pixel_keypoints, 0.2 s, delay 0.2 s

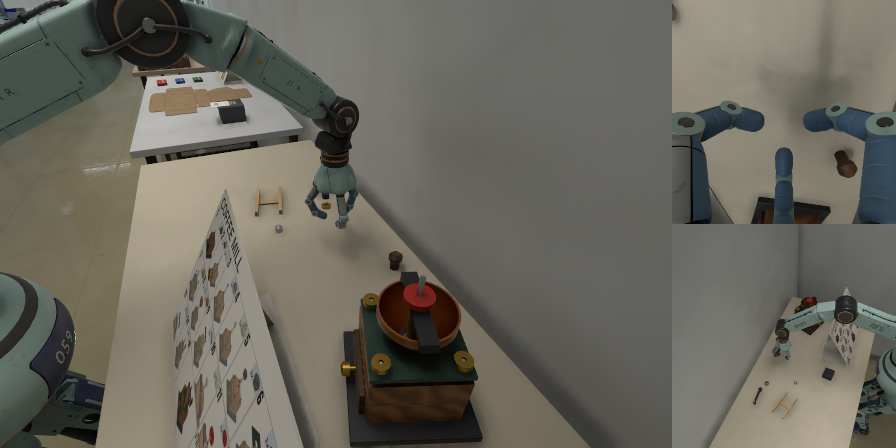R -1 -10 823, 1 82 57, 97 13 -20, 40, tips 0 -28 132, 24 14 132, -24 14 133. Base. Camera 1303, -1 -82 -57

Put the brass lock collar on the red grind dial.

R498425501486490501511495501t500500500i500500500m500500500 B523560500
